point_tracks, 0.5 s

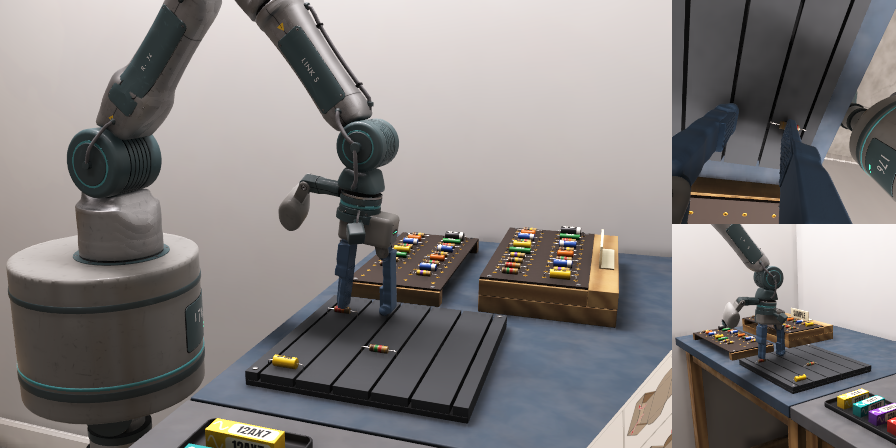R 19 119 1114, -12 95 27, -92 -20 32, 56. Camera 394, -1 -97 -23
0: (356.5, 226.1, 1.081)
1: (369.6, 304.3, 1.102)
2: (325.1, 292.9, 1.127)

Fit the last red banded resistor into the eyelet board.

0: (348.9, 218.2, 1.081)
1: (363.7, 296.9, 1.101)
2: (316.4, 284.9, 1.127)
